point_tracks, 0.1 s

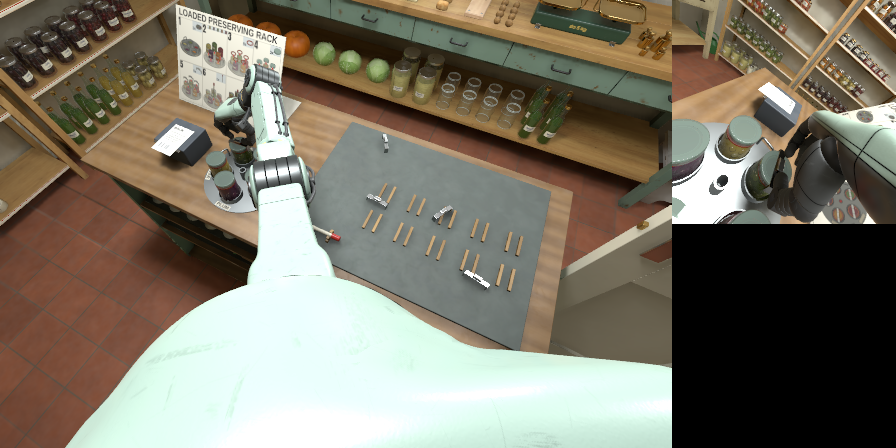R -297 -257 962, -2 49 87, -90 -40 20, 16, tips 23 32 129, 23 80 130, 8 53 89, -13 48 80. Head -17 60. Camera 796, 0 -50 -87
0: (227.2, 107.9, 0.857)
1: (243.0, 141.4, 0.958)
2: (233.3, 137.5, 0.965)
3: (0.023, 0.032, 0.129)
4: (0.023, 0.080, 0.130)
5: (0.008, 0.053, 0.089)
6: (-0.013, 0.048, 0.080)
head: (-0.289, 1.050)

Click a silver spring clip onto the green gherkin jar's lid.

0: (227.1, 110.1, 0.860)
1: (243.1, 143.3, 0.961)
2: (233.2, 139.4, 0.968)
3: (0.023, 0.031, 0.129)
5: (0.008, 0.053, 0.090)
6: (-0.014, 0.048, 0.080)
